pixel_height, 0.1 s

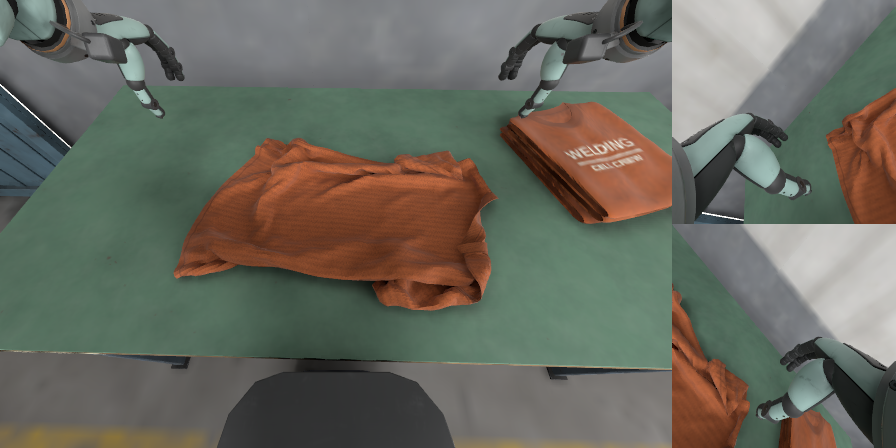R 257 207 354, -1 98 17, -9 -17 98, 59, tips 13 4 105, 18 75 106, 3 75 105. L -241 208 354, 2 99 17, -8 17 -98, 59, tips 12 -4 105, 18 -75 105, 3 -75 105. Base. Head 0 45. Camera 469, 0 85 53, 100 0 0

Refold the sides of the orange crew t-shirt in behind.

R515092259503502500495t500506500i500497500m500497500 L169091257499501500499t500499500i500500500m500501500 B500500500 E500500
